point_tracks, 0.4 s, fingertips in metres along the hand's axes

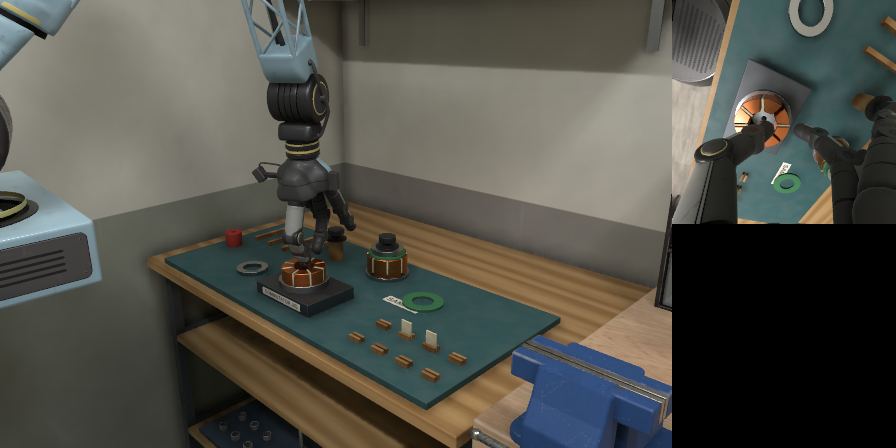R -47 44 1125, 6 92 38, 43 -37 83, 26, tips 0 -26 176, 30 118 163, 0 24 178, -30 115 165. Camera 497, -3 -95 -32
0: (304.6, 185.5, 1.080)
1: (303.8, 251.9, 1.106)
2: (315.3, 242.0, 1.144)
3 thumb: (0.000, -0.026, 0.176)
4 index: (0.030, 0.118, 0.163)
5 middle: (0.000, 0.024, 0.178)
6 ring: (-0.030, 0.115, 0.165)

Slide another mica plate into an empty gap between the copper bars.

0: (314.8, 177.1, 1.050)
1: (314.9, 245.5, 1.077)
2: (323.3, 235.5, 1.115)
3 thumb: (0.000, -0.025, 0.176)
4 index: (0.030, 0.125, 0.157)
5 middle: (0.000, 0.023, 0.178)
6 ring: (-0.030, 0.125, 0.157)
